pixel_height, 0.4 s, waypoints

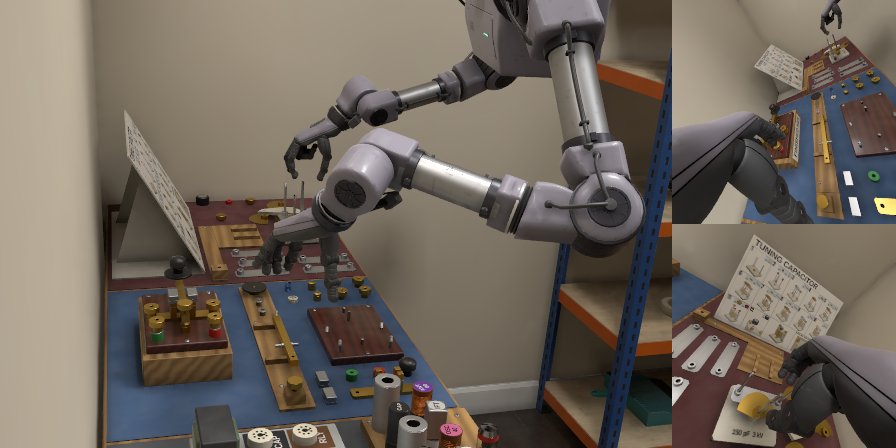R -39 561 1876, -6 100 -3, -100 -6 2, 43, tips 15 18 125, 23 76 125, 5 76 125, -11 40 66, -27 38 60. L -19 510 1151, -3 100 4, 67 5 -74, 96, tips 15 12 123, 26 -105 124, 5 -106 125, -16 -106 122, -40 -102 103. Base. Camera 721, 2 34 94, 100 -5 0

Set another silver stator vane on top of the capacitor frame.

R340222075503539499499t500500500i500500500m500499500r500500500l500500500 L306278210500500500500 B500500500
